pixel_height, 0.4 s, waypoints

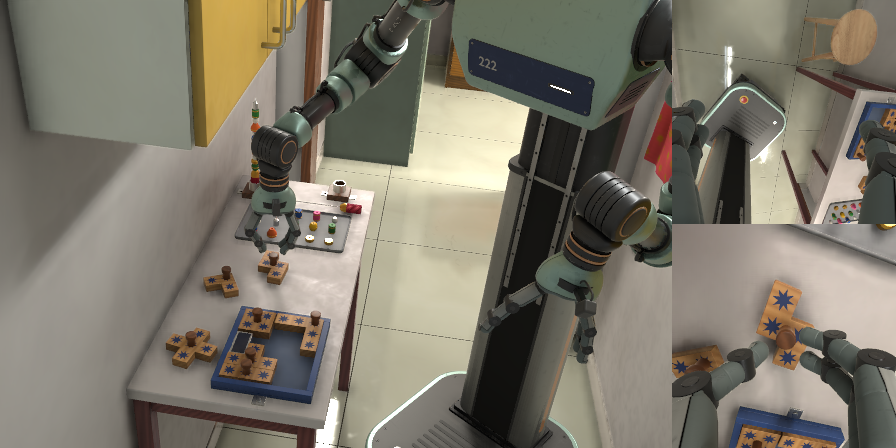R -80 893 1291, 0 100 0, 98 0 20, 26, tips 0 -22 145, 12 21 147, -12 21 147. L 335 703 816, -22 97 1, -97 -22 5, 126, tips 0 75 145, 12 -74 147, -12 -74 147. Base. Camera 961, 3 54 84, 100 -6 0

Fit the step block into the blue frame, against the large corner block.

R271252047500500500489t500506500i500493500m500493500 L535336257 B500500500
